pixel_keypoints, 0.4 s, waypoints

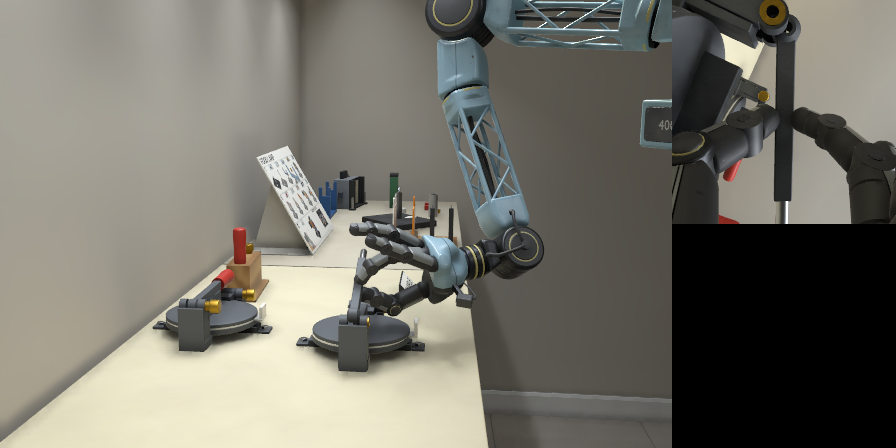R 53 103 1304, -95 19 -25, -3 -85 -53, 9, tips 0 -16 175, 30 108 170, 0 15 177, -30 95 176. Camera 1345, 0 -99 -17

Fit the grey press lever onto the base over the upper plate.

R595578501530607500530594503t500530484i500500500m500454470
